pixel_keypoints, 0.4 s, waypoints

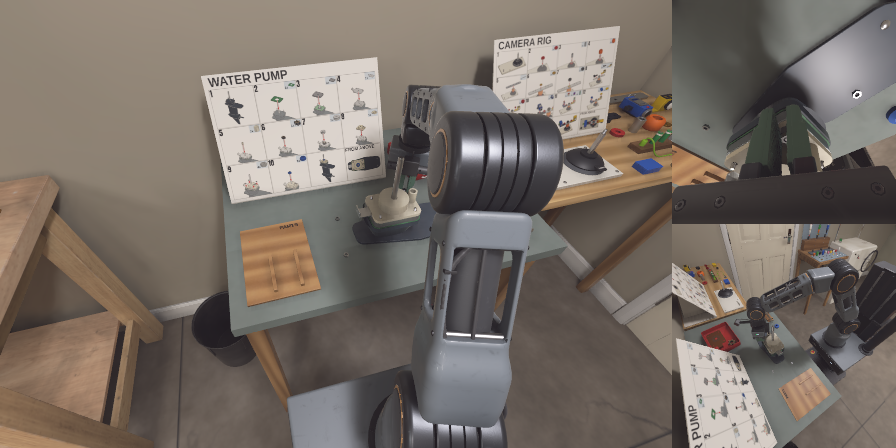R 160 -94 741, -2 68 74, 97 19 -15, 9. Base. Head -14 49. Camera 590, 0 -66 -75

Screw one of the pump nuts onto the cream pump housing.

R584370495569436499575442491 B500500500
